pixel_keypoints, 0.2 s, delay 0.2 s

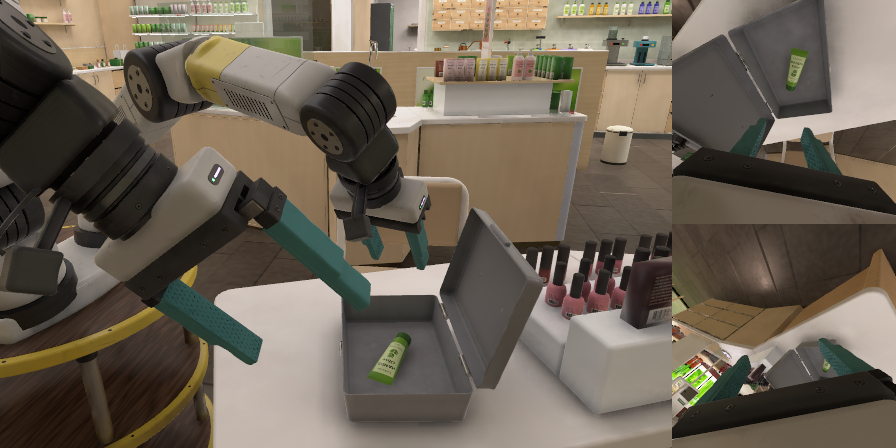R -31 76 384, 66 62 42, -74 47 48, 110. L 88 41 681, 29 58 76, -87 -17 47, 57. Camera 484, -1 -93 -37

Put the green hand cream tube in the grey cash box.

done
